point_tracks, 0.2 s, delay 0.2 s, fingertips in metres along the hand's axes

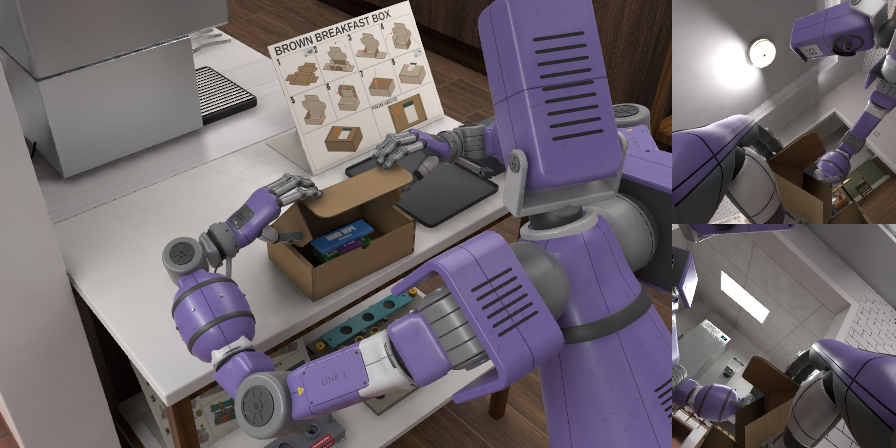R 106 -87 1371, -74 65 -16, -30 -54 -78, 74, tips 16 2 125, 21 92 125, 4 91 125, -13 91 121. L -54 -16 1283, 75 -1 66, -36 84 42, 75, tips 16 -2 124, 21 -92 125, 4 -91 125, -13 -91 121. Base. Camera 1783, -2 -80 -60
0: (438.1, 135.8, 1.391)
1: (397.6, 190.9, 1.408)
2: (385.4, 160.9, 1.334)
3 thumb: (0.016, 0.002, 0.125)
4 index: (0.021, 0.092, 0.125)
5 middle: (0.004, 0.091, 0.125)
6 ring: (-0.013, 0.091, 0.121)
10: (246.9, 213.6, 1.204)
11: (295.0, 236.1, 1.303)
12: (313.4, 190.4, 1.264)
13 thumb: (0.016, -0.002, 0.124)
14 index: (0.021, -0.092, 0.125)
15 middle: (0.004, -0.091, 0.125)
16 ring: (-0.013, -0.091, 0.121)
base: (0.000, 0.000, 0.000)

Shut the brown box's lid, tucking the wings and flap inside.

0: (438.8, 138.8, 1.391)
1: (397.3, 192.3, 1.406)
2: (387.3, 166.0, 1.337)
3 thumb: (0.016, 0.009, 0.125)
4 index: (0.021, 0.087, 0.126)
5 middle: (0.004, 0.089, 0.125)
6 ring: (-0.013, 0.086, 0.121)
10: (248.6, 216.6, 1.206)
11: (296.4, 237.8, 1.305)
12: (315.3, 195.2, 1.265)
13 thumb: (0.016, -0.005, 0.125)
14 index: (0.021, -0.091, 0.126)
16 ring: (-0.013, -0.088, 0.121)
